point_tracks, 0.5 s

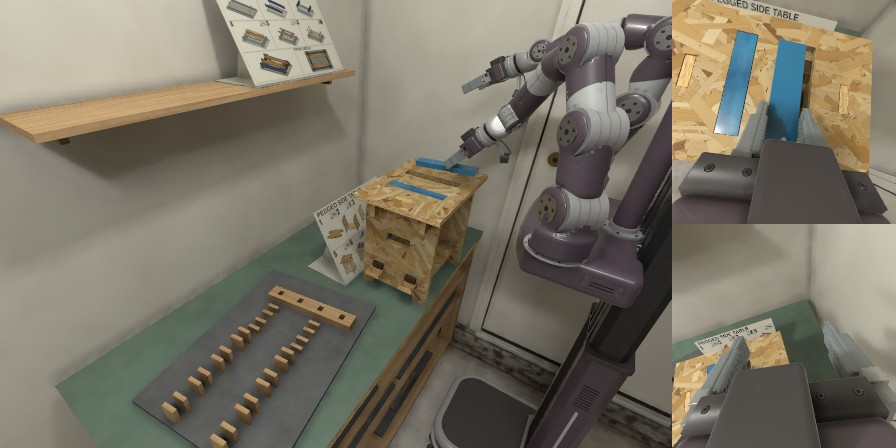R 469 -466 1169, -58 13 80, 73 -35 59, 94. L 374 -202 1116, -51 42 75, 62 -42 66, 39. Base. Camera 1678, 0 -85 -52
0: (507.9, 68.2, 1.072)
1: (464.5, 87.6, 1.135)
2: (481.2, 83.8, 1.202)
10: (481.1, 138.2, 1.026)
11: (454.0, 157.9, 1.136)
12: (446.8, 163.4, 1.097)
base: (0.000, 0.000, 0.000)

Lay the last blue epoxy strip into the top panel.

0: (504.6, 68.5, 1.072)
1: (461.6, 88.2, 1.135)
2: (478.5, 84.1, 1.202)
10: (478.5, 138.5, 1.027)
11: (451.3, 158.7, 1.133)
12: (445.2, 163.4, 1.101)
base: (0.002, 0.002, 0.000)
